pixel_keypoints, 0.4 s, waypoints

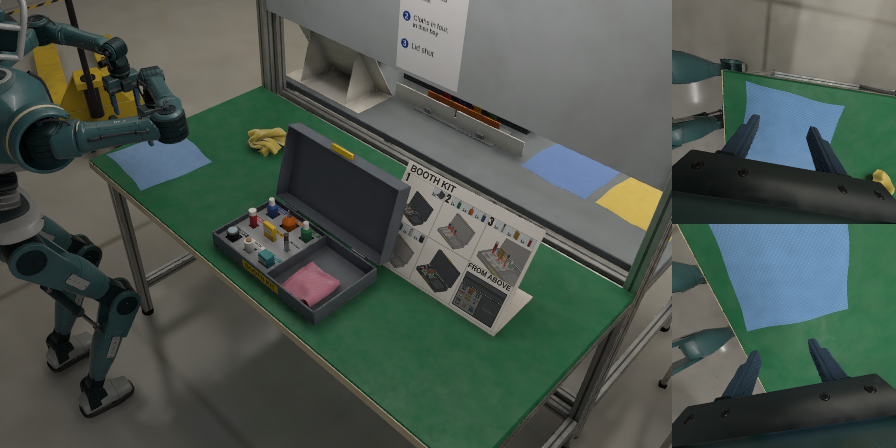R -545 -270 2051, -2 76 65, 78 -39 49, 66. L -698 -391 2188, -2 76 65, 77 -41 49, 66. Base. Camera 2094, 1 -76 -65

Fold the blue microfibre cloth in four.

R321320500 B500513500
